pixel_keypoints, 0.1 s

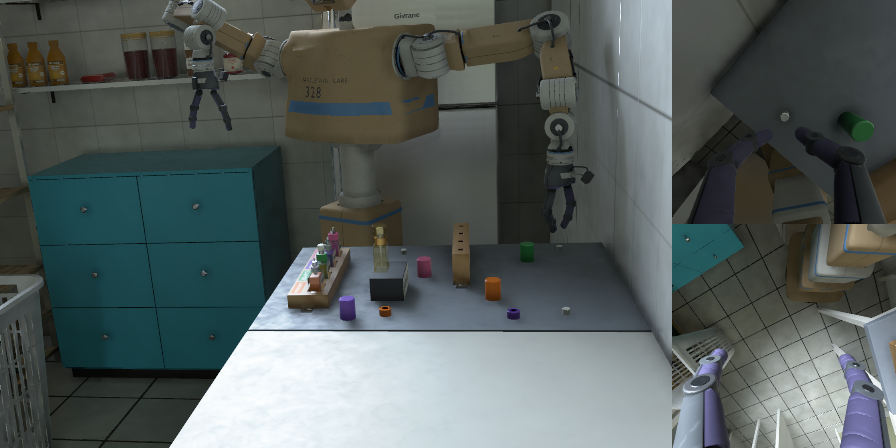R -348 -275 2082, 8 96 27, 78 11 -62, 126, tips 0 -74 146, 0 74 147. L 525 0 1771, 6 96 27, -77 22 -59, 24, tips 0 21 146, 0 -20 146. Base. Camera 581, -7 -96 -27

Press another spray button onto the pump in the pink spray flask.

R369286500t500500500i500500500 L722440503715517501728509504i500500500 B500500500
